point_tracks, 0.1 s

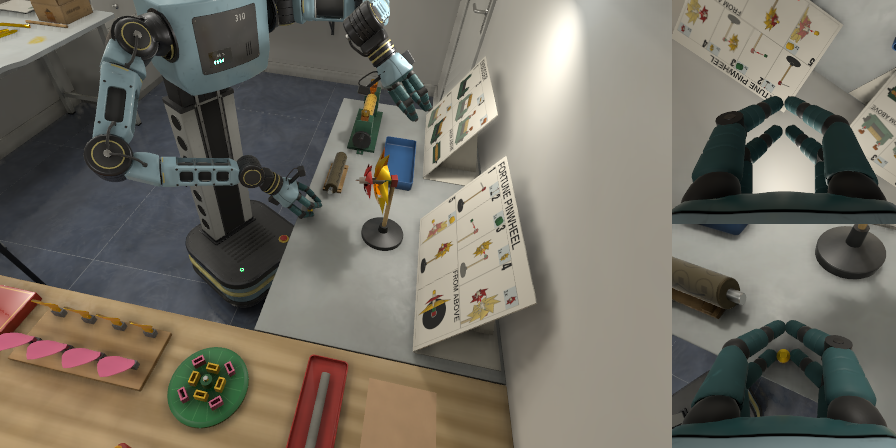R -67 -53 1072, 70 37 62, 21 72 -67, 0, tips 19 -6 132, 19 9 131, -19 14 132, -19 -16 131. L 191 -262 844, 60 75 27, -7 -28 96, 1, tips 19 8 131, 19 -9 131, -19 -9 131, -19 9 131. Base. Camera 1535, 6 -69 -73
0: (279.8, 187.4, 0.998)
1: (311.5, 202.6, 1.079)
2: (312.7, 207.2, 1.065)
3: (0.019, -0.006, 0.132)
4: (0.019, 0.009, 0.131)
5: (-0.019, 0.014, 0.132)
6: (-0.019, -0.016, 0.131)
10: (388.7, 64.2, 0.812)
11: (416.5, 109.5, 0.854)
12: (419.1, 109.4, 0.834)
13: (0.019, 0.008, 0.131)
14: (0.019, -0.009, 0.131)
15: (-0.019, -0.009, 0.131)
16: (-0.019, 0.009, 0.131)
base: (0.000, 0.000, 0.000)

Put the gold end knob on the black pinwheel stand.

3: (0.019, -0.004, 0.131)
4: (0.019, 0.007, 0.130)
5: (-0.019, 0.011, 0.131)
6: (-0.019, -0.014, 0.130)
10: (388.7, 64.1, 0.812)
11: (416.5, 109.5, 0.854)
12: (419.0, 109.3, 0.835)
13: (0.019, 0.005, 0.131)
14: (0.019, -0.004, 0.131)
15: (-0.019, -0.004, 0.131)
16: (-0.019, 0.004, 0.131)
